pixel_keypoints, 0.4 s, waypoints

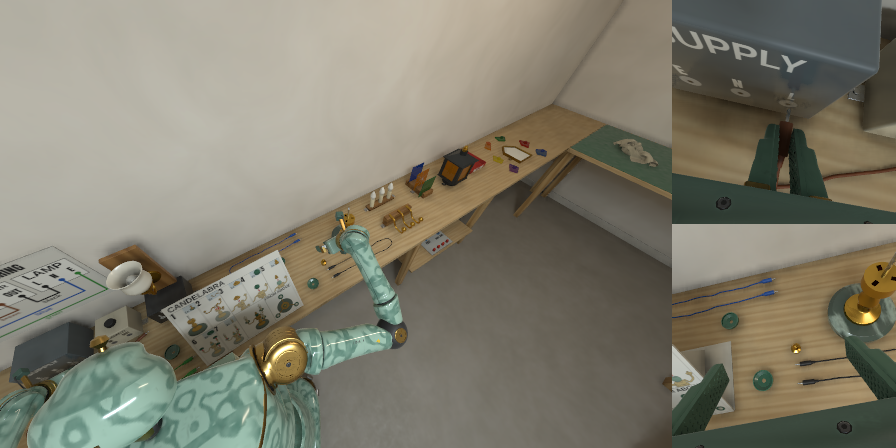R -16 64 899, -36 8 93, 82 -44 35, 110. L -955 539 858, -31 12 94, 83 -44 33, 11. Base. Camera 1048, -1 -62 -78

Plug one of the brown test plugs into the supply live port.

R507523500 L211742506242713503235718508
